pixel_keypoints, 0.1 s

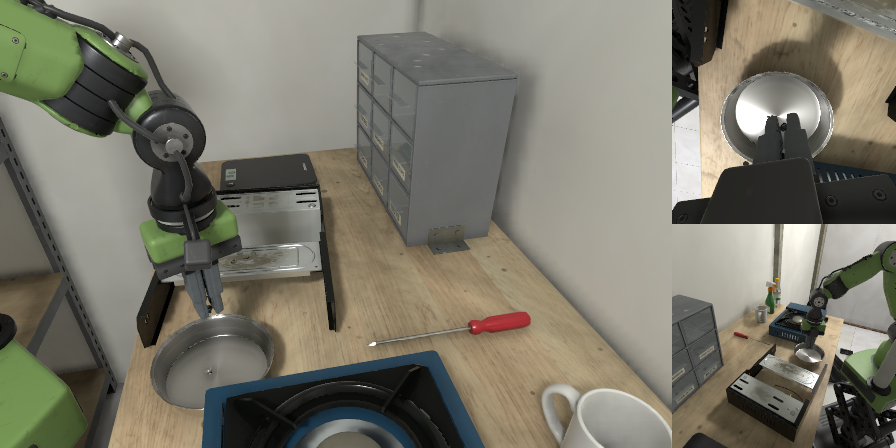R -159 97 551, 2 84 54, 83 -32 46, 8. Camera 1335, -2 -84 -54

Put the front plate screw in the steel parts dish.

R357522511369643514384634505
